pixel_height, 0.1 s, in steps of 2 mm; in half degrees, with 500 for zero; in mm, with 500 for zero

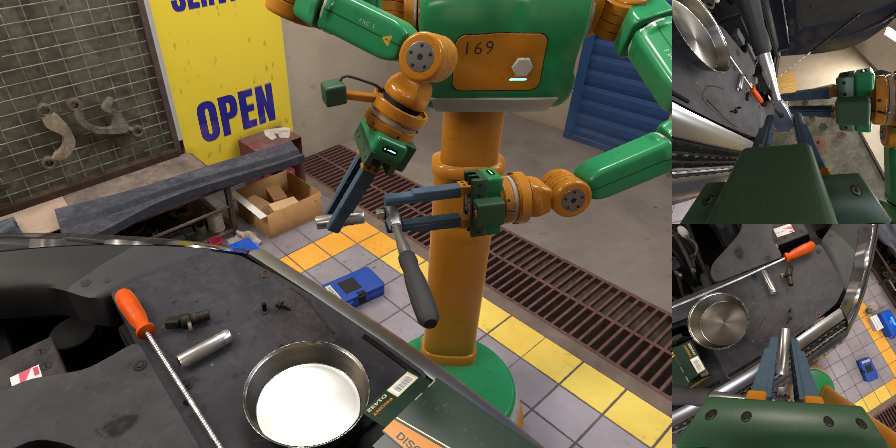R -21 370 553, -50 87 -4, -11 -2 99, 17. L 57 373 560, -100 3 -9, -4 -99 14, 27. Camera 1372, -3 57 82, 100 5 0

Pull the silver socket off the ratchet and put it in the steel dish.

R321221500500497499483 L393212500499500500490
